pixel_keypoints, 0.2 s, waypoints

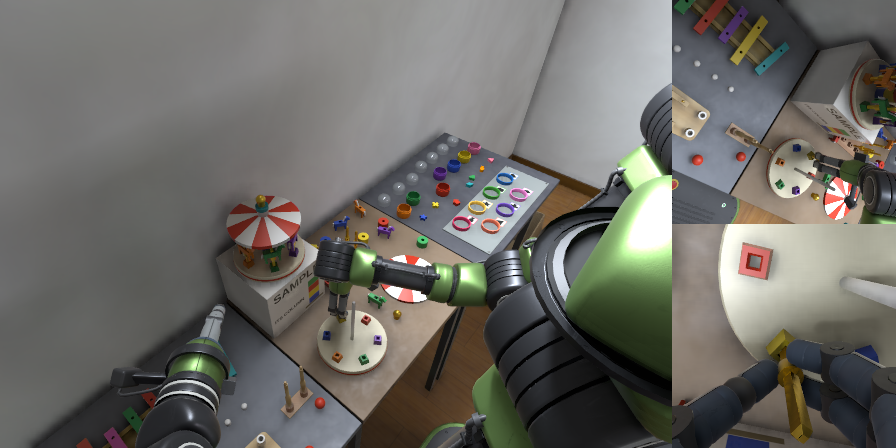R 14 204 1036, -2 77 64, -30 60 -74, 3, tips 0 -10 145, 12 10 146, -12 9 146. L -175 193 571, -20 20 96, 16 -96 23, 126, tips 0 75 145, 12 -74 147, -12 -74 147. Base. Camera 934, 0 -72 -70

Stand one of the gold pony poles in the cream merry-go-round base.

R506573502507617504503631499t500498500i500501500m500502500 L360733500 B500500500
